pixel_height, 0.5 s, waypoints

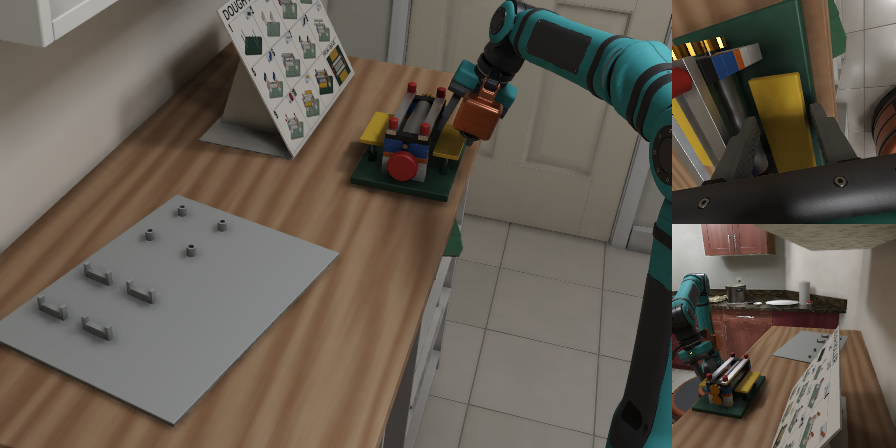R 266 730 1441, -34 94 10, 90 35 -25, 50. Camera 807, 3 55 84, 100 -6 0

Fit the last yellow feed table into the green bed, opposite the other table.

R475075189492500469540
